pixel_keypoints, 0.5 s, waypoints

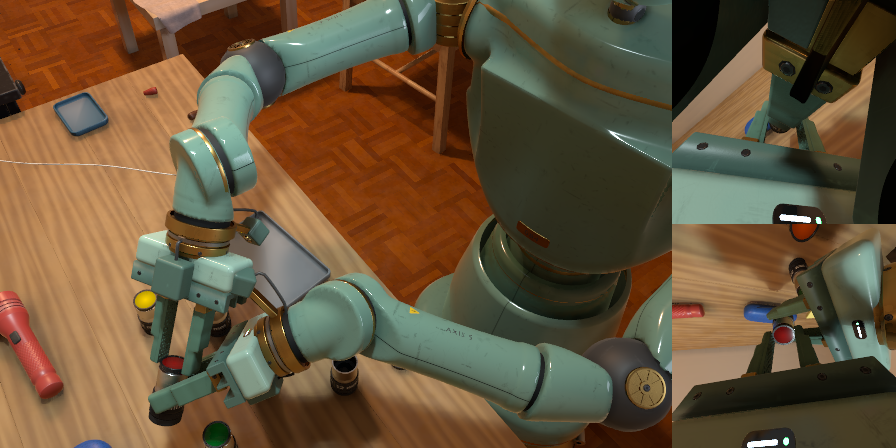R -168 138 648, -23 95 21, 91 28 -30, 29. L -177 177 659, -90 40 15, 7 -21 98, 34. Camera 741, 0 -64 -77

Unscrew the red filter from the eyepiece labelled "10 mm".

R362529501332687485351691515 L433684498340733491327762506
